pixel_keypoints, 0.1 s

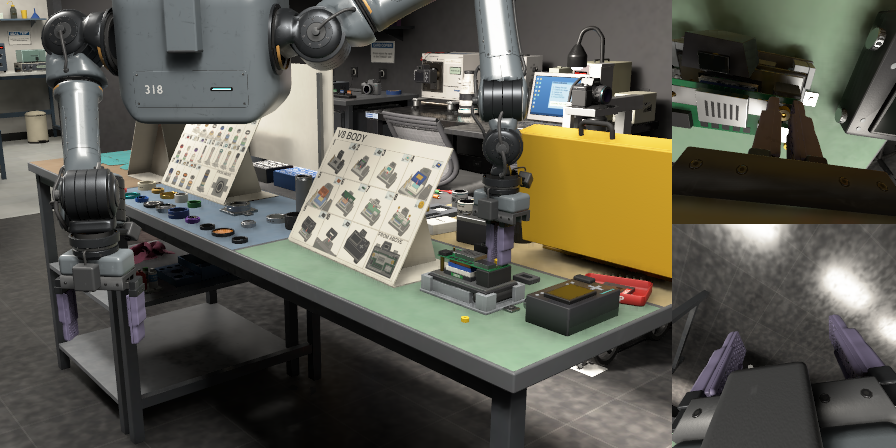R -344 159 1132, 2 97 26, -99 -2 15, 94. L 302 60 1413, 2 97 25, 61 19 -77, 13. Base. Camera 1393, -2 -97 -26

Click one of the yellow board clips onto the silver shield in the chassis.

R261543500 L663450499665547503656543496 B500500500
